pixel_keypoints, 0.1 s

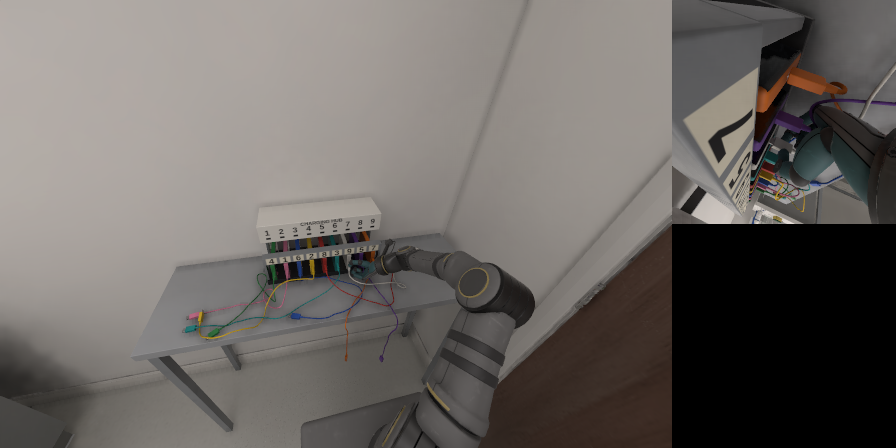R 39 149 794, -95 -22 22, -8 85 52, 0, tips 10 30 90, 15 48 91, 6 37 53. Base. Camera 1504, 0 -81 -59

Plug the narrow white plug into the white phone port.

R542572508509557511510560504t508522485i505478484m500500500 B500500500
